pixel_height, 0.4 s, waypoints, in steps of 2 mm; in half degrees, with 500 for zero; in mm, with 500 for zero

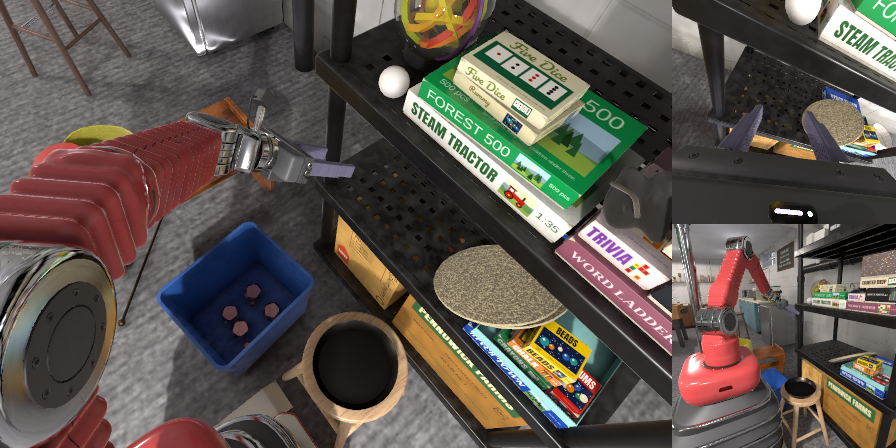R 30 617 488, 70 59 39, 63 -28 -72, 72. Camera 1567, 5 87 49, 100 -6 0

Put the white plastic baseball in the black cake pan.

R364076546529504513503
